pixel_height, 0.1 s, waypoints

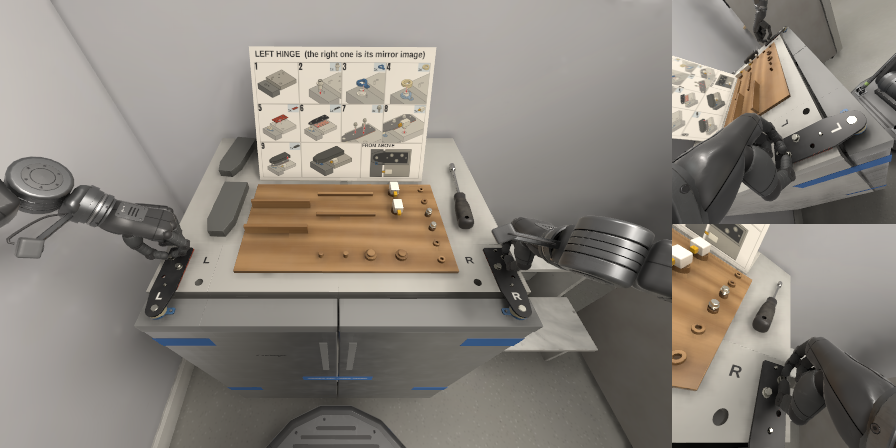R 343 461 307, 1 100 6, 27 -6 96, 0, tips 16 36 107, 19 56 109, 7 45 63, -10 43 56, -22 42 51. L -330 460 311, 6 100 0, -99 6 -15, 0, tips 19 -35 107, 19 -55 109, 7 -45 63, -10 -43 57, -22 -42 52. Base. Head 0 43. Camera 467, 0 76 65, 100 0 0

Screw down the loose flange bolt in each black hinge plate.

R504256007500500500501t500499500i500501500m500500500r500500500l501500501 L172255007500500500500t500501500i500499500m500500501r500501501l500500500 B500500500
